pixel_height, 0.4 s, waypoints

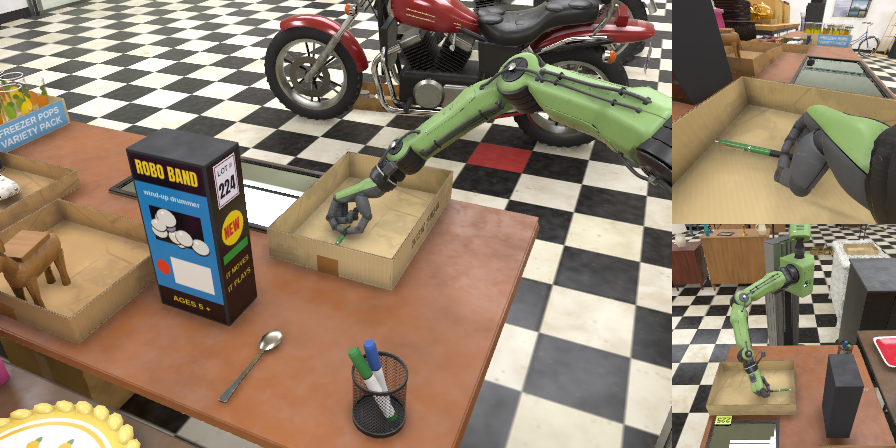R 1 727 1099, -19 86 -47, -90 4 44, 0, tips 18 35 106, 19 54 108, 7 44 68, -10 40 60. Camera 737, -1 54 84, 100 2 0

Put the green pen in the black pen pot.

R343216059485485495500t500503499i500497499m500500498r500500499
